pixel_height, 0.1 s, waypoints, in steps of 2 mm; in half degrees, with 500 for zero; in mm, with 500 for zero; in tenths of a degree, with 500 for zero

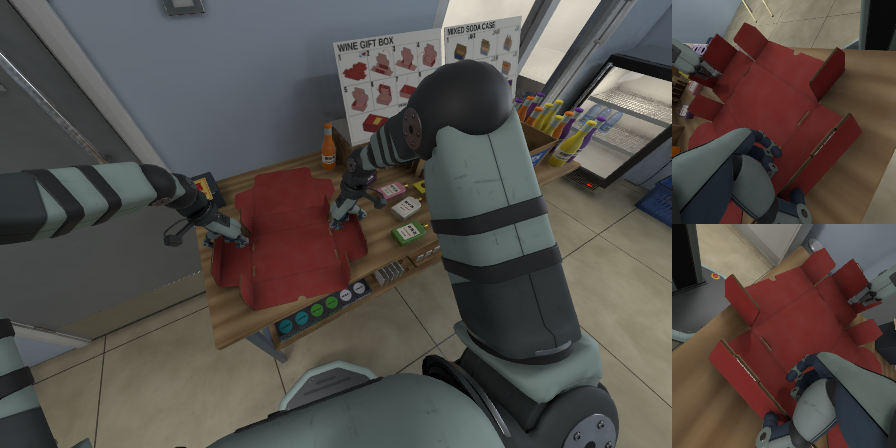R 44 510 400, 39 92 10, -89 40 -22, 29, tips 13 11 91, 13 68 92, 5 37 62, -9 34 55. L -295 509 320, -39 92 -8, -89 -40 -23, 29, tips 13 -11 91, 13 -68 92, 5 -37 63, -8 -33 55. Base. Camera 1368, 0 79 62, 100 0 0

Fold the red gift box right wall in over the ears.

R342224428495500520499t499500500i500500500m500500500r500500500 L234245429505500480499t500500499i500500500m500500501r500500500 B501500500
